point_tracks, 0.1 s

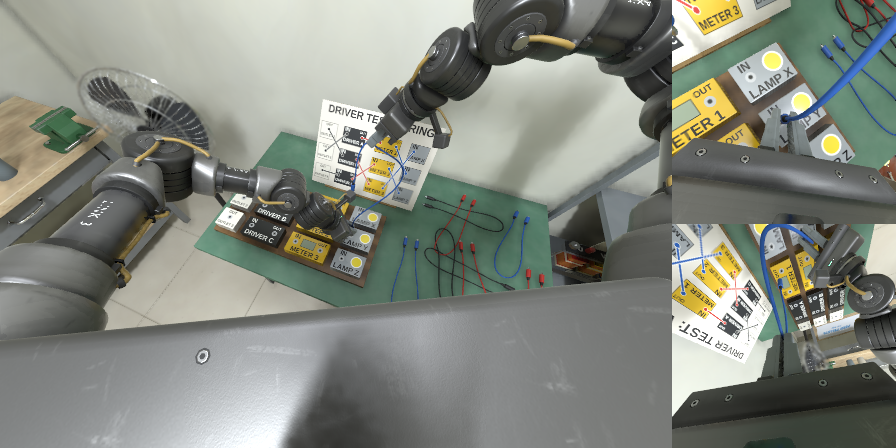R 87 -193 516, -43 19 89, -53 74 -41, 3. L 49 15 721, 51 22 83, 38 81 -45, 11. Base. Camera 732, 0 -49 -87
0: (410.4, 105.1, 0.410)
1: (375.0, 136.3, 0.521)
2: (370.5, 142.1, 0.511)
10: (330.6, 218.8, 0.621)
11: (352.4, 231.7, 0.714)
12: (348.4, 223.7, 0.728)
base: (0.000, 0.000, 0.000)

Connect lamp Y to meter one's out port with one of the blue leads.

0: (410.5, 105.0, 0.410)
1: (374.7, 136.6, 0.520)
2: (370.7, 141.7, 0.512)
10: (330.9, 220.7, 0.629)
11: (351.7, 231.8, 0.724)
12: (349.2, 226.7, 0.733)
